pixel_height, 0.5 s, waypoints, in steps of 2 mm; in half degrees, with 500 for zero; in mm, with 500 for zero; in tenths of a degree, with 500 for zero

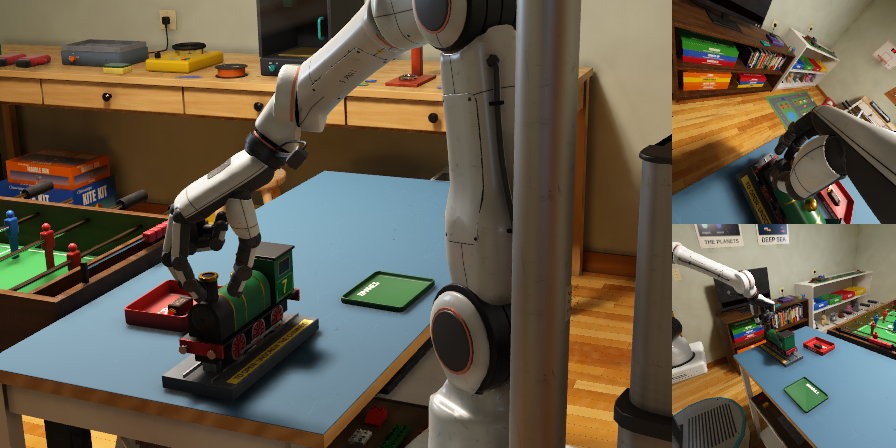R -186 539 1439, 0 100 1, -100 0 -8, 28, tips 22 42 176, 34 91 178, 9 92 178, -14 57 94, -30 55 85. Base. Camera 1482, -1 30 95, 100 3 0

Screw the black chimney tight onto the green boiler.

R211276471498500499499t499499500i500500500m500497499r500500500l501500499 B500500500
